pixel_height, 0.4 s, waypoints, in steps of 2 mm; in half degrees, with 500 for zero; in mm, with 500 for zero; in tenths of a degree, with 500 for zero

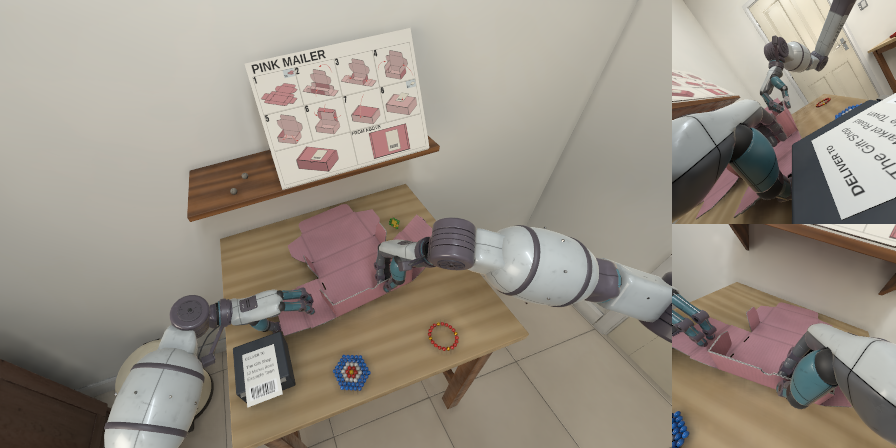R 57 677 437, -25 95 -18, -38 7 92, 0, tips 21 47 151, 29 64 153, 6 66 152. L -183 726 379, 51 84 18, -79 54 -28, 72, tips 22 -11 153, 30 -103 155, 6 -103 154. Base. Camera 1551, -8 71 70, 99 11 0

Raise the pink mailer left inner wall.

R384284432500500500500t503523491i500485493m501496498 L295317412500500500498t500498500i500500500m500500500 B500500500
